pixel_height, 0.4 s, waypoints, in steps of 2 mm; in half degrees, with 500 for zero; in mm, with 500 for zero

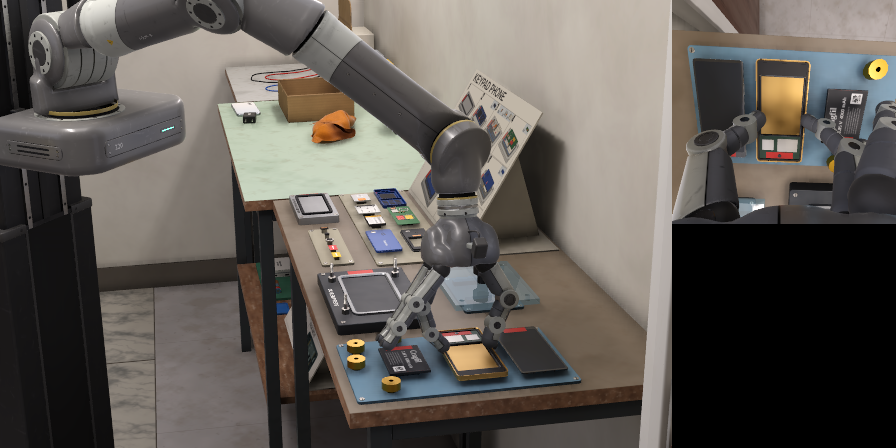R 172 681 1492, 4 97 -24, -99 0 -15, 47, tips 0 -37 176, 30 119 162, 0 34 178, -30 114 166. Camera 1523, -1 32 95, 100 2 0

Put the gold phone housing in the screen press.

R464327427500500500485t500506498i500488508m500491498r500495504
